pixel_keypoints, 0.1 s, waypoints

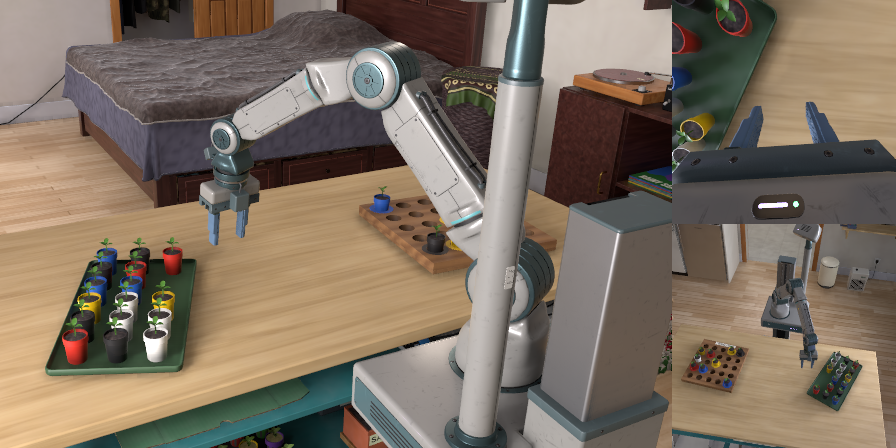R -220 21 1580, -13 86 50, 77 -23 59, 52. Base. Camera 779, 3 -92 -40

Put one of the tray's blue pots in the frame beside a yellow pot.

R354447478336532478367519480 B500500501
